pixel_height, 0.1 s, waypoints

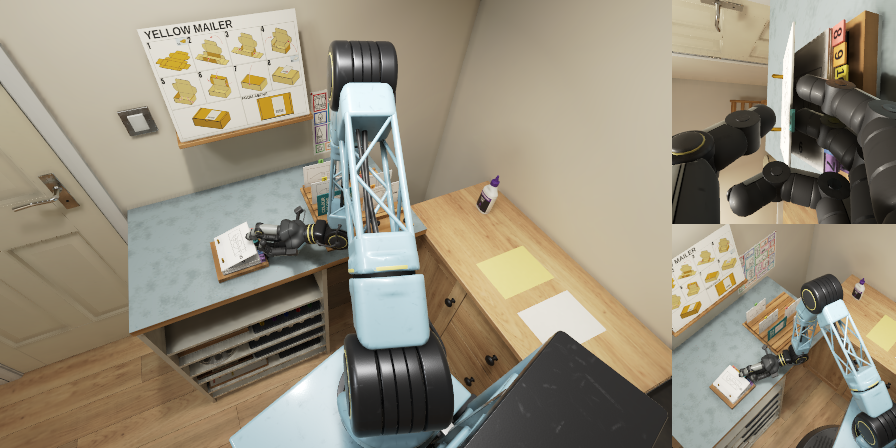R -252 816 642, -95 29 12, 30 95 11, 14, tips 0 -20 175, 30 19 178, 0 18 176, -30 -25 119. Camera 906, 0 76 65, 100 0 0

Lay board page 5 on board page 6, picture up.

R255239090500500501512t500495500i500500500m500505500r500500500
